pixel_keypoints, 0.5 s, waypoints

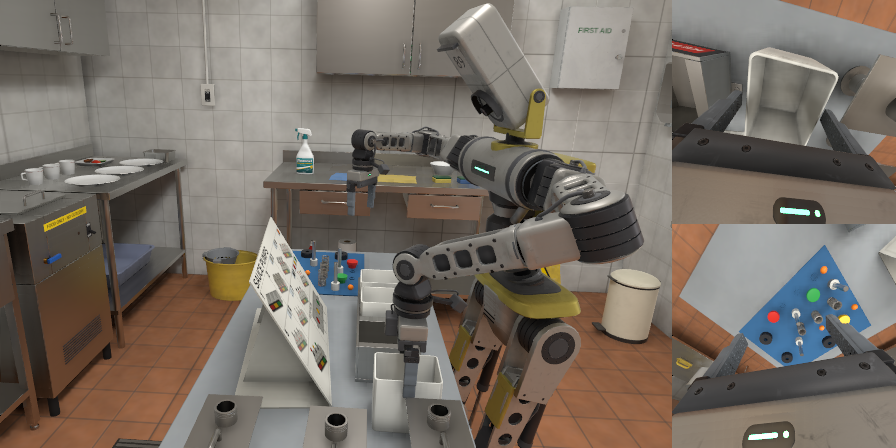R 79 -52 1494, -3 96 29, -55 23 -81, 110. L 130 269 877, -3 96 29, -8 28 -96, 110. Base. Camera 607, 2 -96 -29

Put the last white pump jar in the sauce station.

R526417500 L574632502571746519567698487 B501500500
